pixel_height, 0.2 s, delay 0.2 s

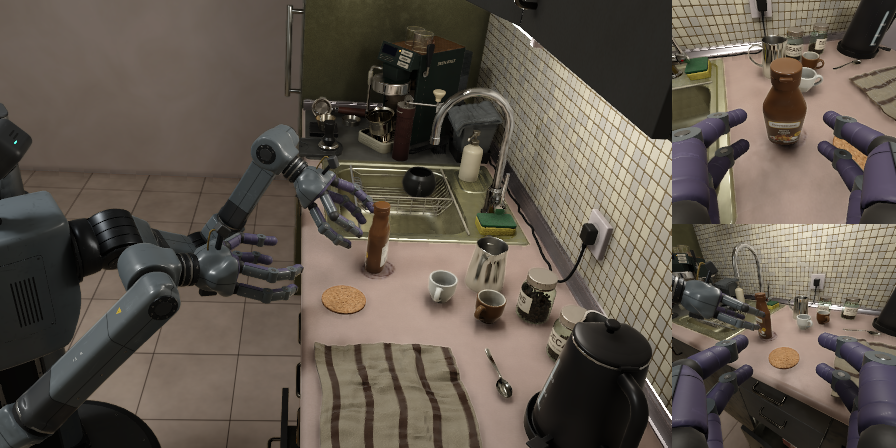R -64 706 1005, 83 24 50, 52 0 -86, 88, tips 22 -54 176, 22 53 176, -22 53 176, -22 -53 176. L 102 749 1245, 79 55 -27, -33 0 -95, 96, tips 22 59 176, 22 -57 176, -22 -57 176, -22 57 176. Camera 853, 3 52 86, 100 -7 0

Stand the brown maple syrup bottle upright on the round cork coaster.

R278264146500500500501t500500500i500500500m500501500r500499500 L372236079500500500488t500494500i500508500m500508500r500492500
